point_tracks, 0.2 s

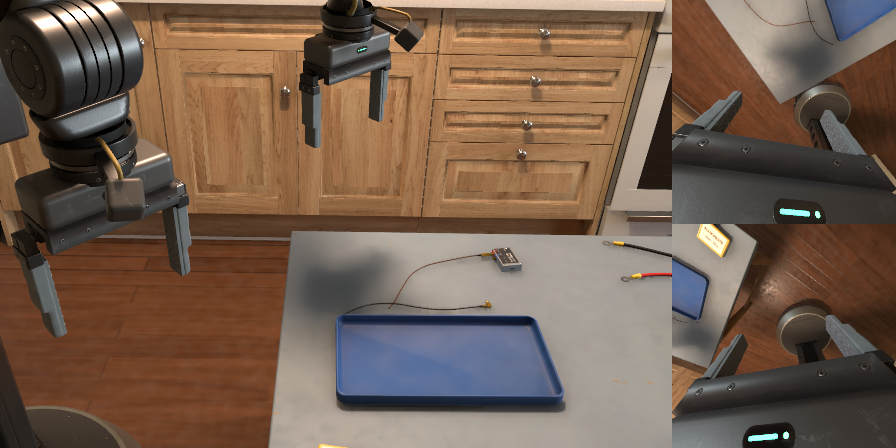R -189 56 579, -2 84 54, -71 37 -60, 110. L 13 -134 884, -2 84 54, -71 37 -60, 110. Camera 582, 2 -84 -54
0: (94.3, 164.9, 0.514)
1: (182.1, 256.8, 0.618)
2: (47.0, 321.1, 0.540)
10: (347.2, 33.0, 0.818)
11: (309.0, 137.0, 0.845)
12: (377.4, 109.4, 0.922)

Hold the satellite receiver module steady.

10: (347.5, 33.2, 0.819)
11: (309.3, 137.1, 0.845)
12: (377.7, 109.6, 0.923)
